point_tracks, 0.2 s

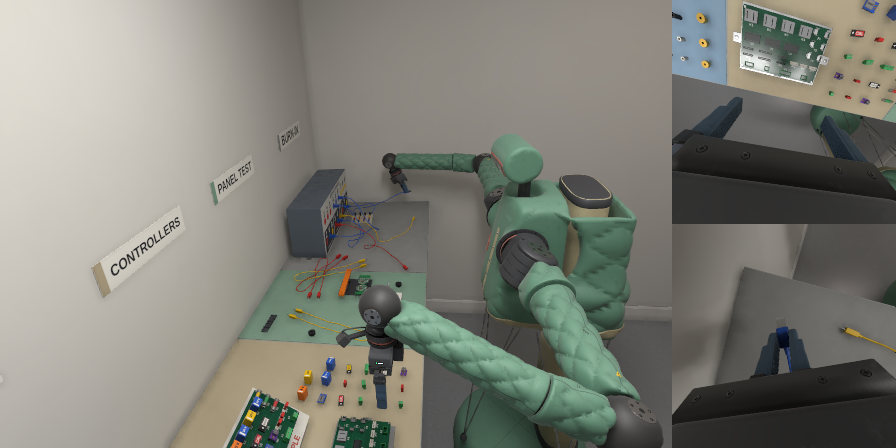R 403 -196 2481, 49 74 46, 29 36 -89, 15. L 111 360 976, 10 91 40, 20 -41 89, 110. Base. Camera 987, -10 -91 -40
0: (395.8, 172.6, 2.426)
1: (403.4, 188.2, 2.497)
2: (406.0, 189.9, 2.466)
10: (381.0, 339.0, 0.928)
11: (386.7, 361.5, 1.034)
12: (380.9, 403.9, 0.919)
base: (0.000, 0.000, 0.000)

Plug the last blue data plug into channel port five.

0: (397.1, 169.2, 2.393)
1: (404.3, 185.2, 2.464)
2: (406.3, 186.0, 2.447)
10: (381.0, 339.0, 0.928)
11: (386.7, 361.4, 1.034)
12: (380.8, 403.9, 0.919)
